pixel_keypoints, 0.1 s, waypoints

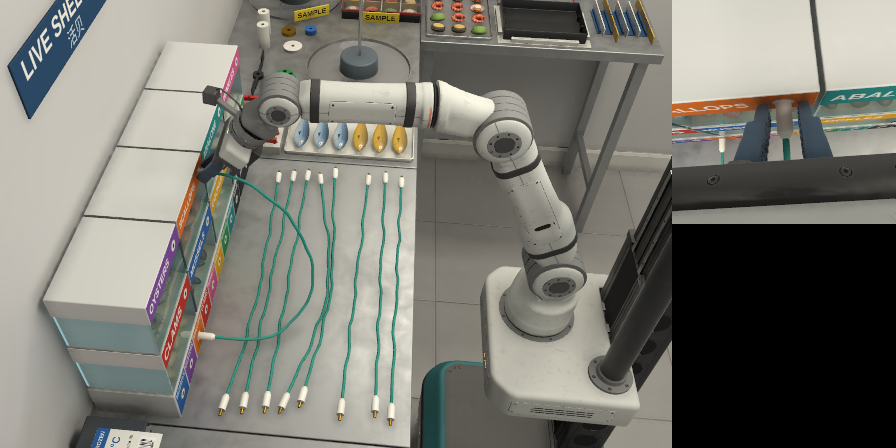R -236 -99 1258, -65 47 60, 10 -73 68, 24. Base. Camera 1181, 1 -68 -73

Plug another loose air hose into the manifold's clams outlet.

R409363498369428498375404498
